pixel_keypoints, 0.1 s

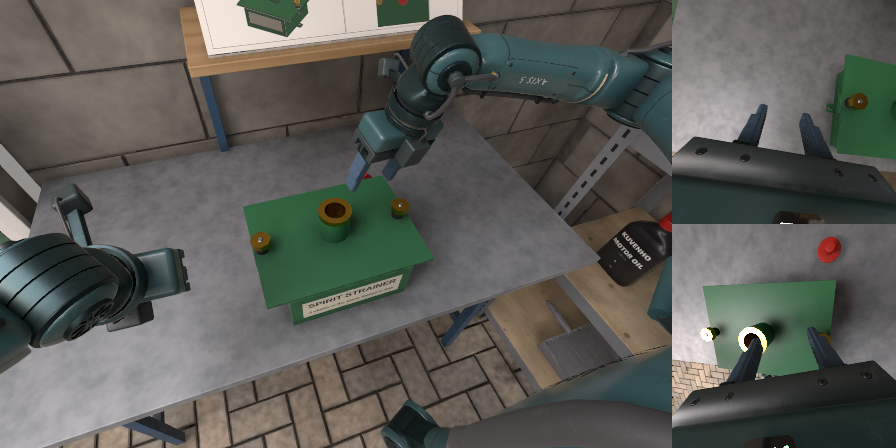R 56 -75 535, -29 51 81, 83 -29 47, 63. L -231 71 441, -16 13 98, 96 -20 18, 46. Base. Camera 552, 3 -63 -78

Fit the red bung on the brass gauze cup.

R581339522523434510559413520
